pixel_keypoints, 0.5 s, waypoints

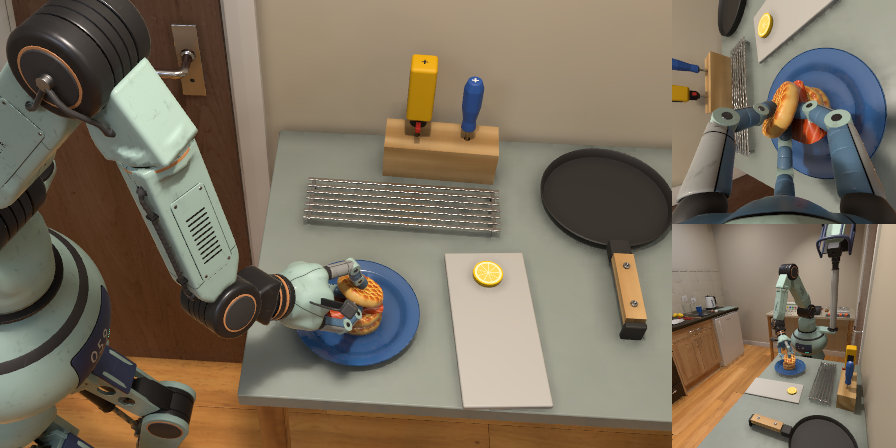R 24 99 1185, 65 3 76, -48 79 38, 16, tips 0 -18 146, 12 9 145, -12 9 145. Base. Camera 1039, 0 -65 -76

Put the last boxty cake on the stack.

R469582489524586502494634496t500486500i517507501m483508501
